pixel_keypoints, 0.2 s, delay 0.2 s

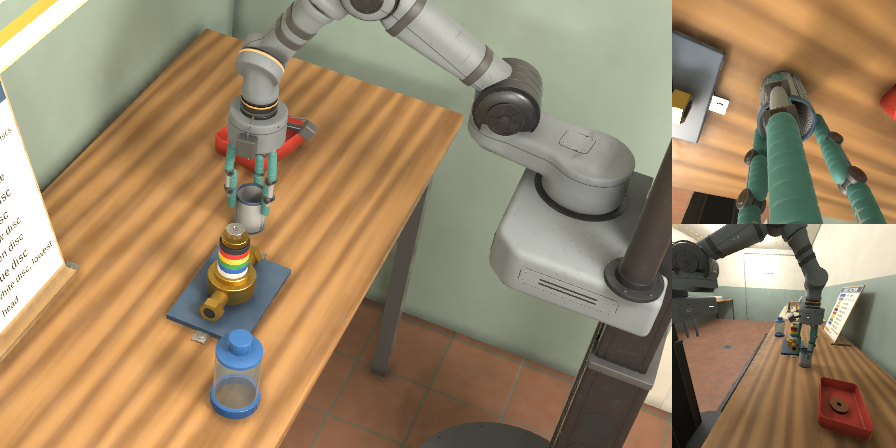R -152 -48 2020, -11 74 67, -71 -53 46, 56. Camera 1394, 12 -74 -67

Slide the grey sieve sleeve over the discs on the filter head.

R419374496429468497402438496
